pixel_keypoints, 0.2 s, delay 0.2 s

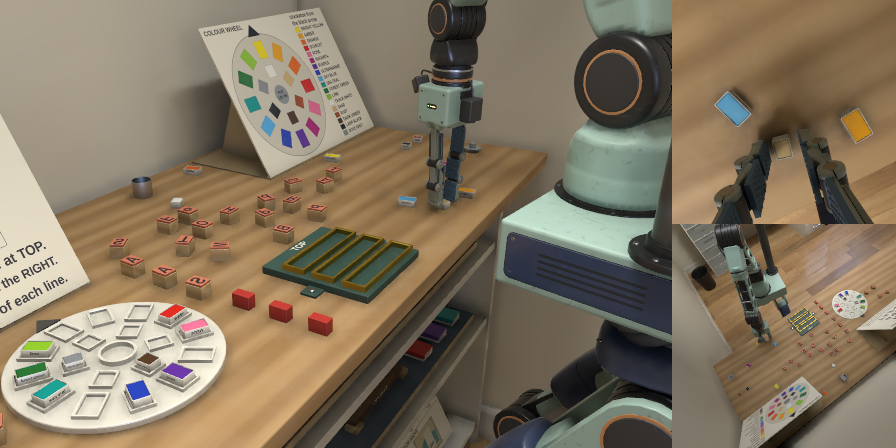R 181 -55 1136, -1 92 40, 71 -28 65, 31. Base. Camera 435, 0 -92 -40

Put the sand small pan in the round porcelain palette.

R611348499597457500615446500 B500500500
